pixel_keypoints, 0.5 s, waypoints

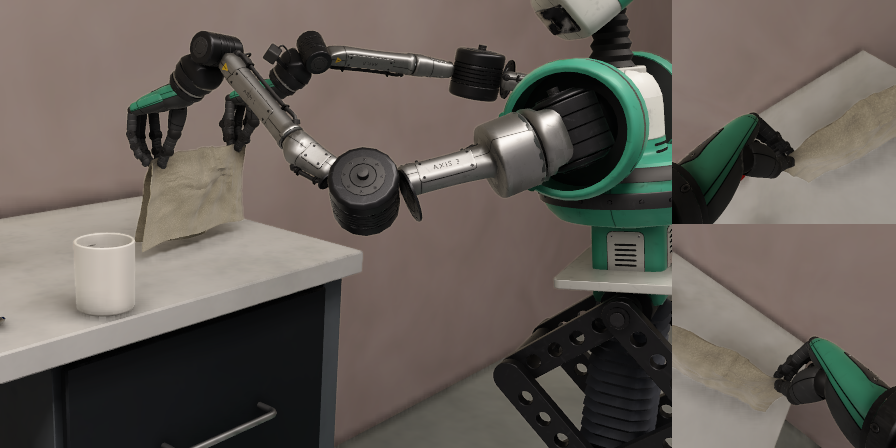R -186 -148 1600, -26 96 11, -85 -28 44, 0, tips 15 40 124, 22 52 126, 4 57 123, -13 49 122, -27 51 109. L -289 -107 1410, -15 94 30, 86 28 -43, 0, tips 16 -38 126, 22 -51 126, 5 -52 126, -12 -48 122, -28 -49 109. Camera 420, 4 -97 -24

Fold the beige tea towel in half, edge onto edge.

R440303486422399489414393489t504529486i497480491m500497499r500500500l500500500 L356313484348423489338417488t503465483i497518492m500510495r500500500l500500500
